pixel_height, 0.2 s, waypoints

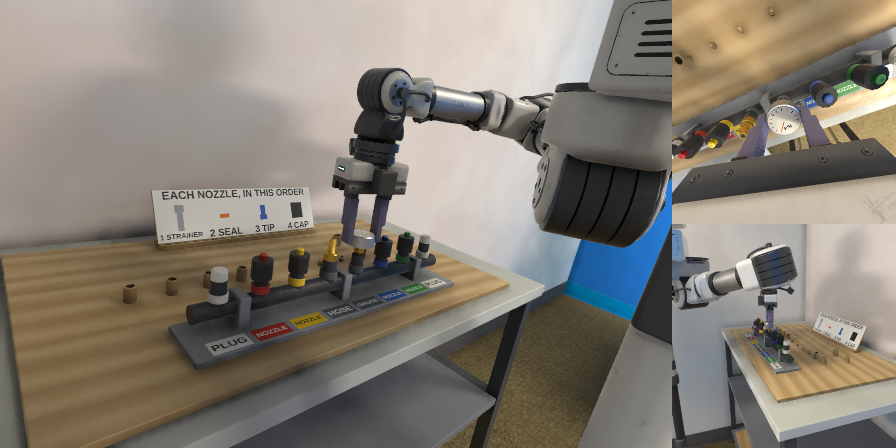R 70 187 612, 1 100 0, 86 -1 51, 44. Base. Camera 312, 4 28 96, 99 -14 0

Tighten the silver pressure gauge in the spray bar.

R361234124501560501494 B500500500
